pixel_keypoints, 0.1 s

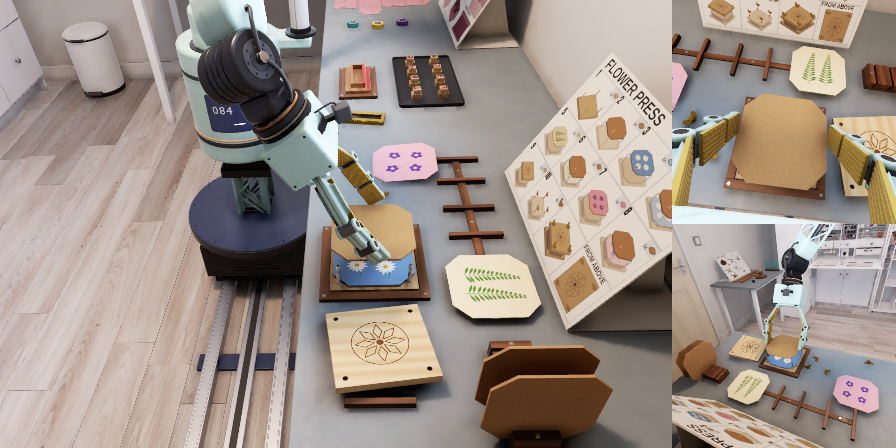R 66 0 885, 58 62 53, -1 66 -75, 139. Base. Camera 674, -4 -75 -65

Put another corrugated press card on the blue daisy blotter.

R497441513536468507540557515
